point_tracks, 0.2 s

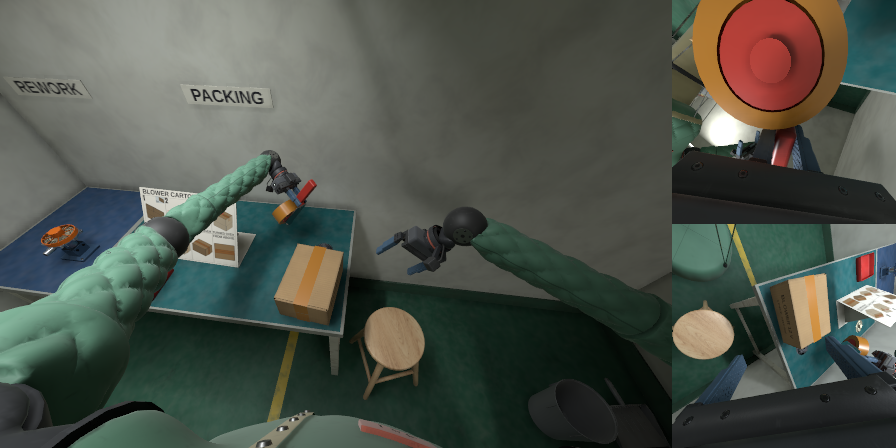R 170 103 682, -56 47 68, -80 -53 -29, 110. L -140 -88 967, 61 79 -5, 56 -38 74, 22. Base. Head 5 46. Camera 877, 0 -69 -72
0: (430.7, 241.9, 0.600)
1: (411.7, 270.5, 0.701)
2: (378.1, 248.1, 0.664)
10: (281.9, 177.5, 0.974)
11: (303.3, 199.4, 0.983)
12: (296.3, 202.7, 0.952)
base: (0.000, 0.000, 0.000)
head: (0.082, 0.799)

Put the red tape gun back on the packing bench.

0: (432.4, 242.1, 0.598)
1: (413.1, 270.9, 0.699)
2: (379.5, 248.4, 0.661)
10: (281.2, 179.0, 0.976)
11: (298.6, 203.7, 0.985)
12: (294.9, 205.4, 0.972)
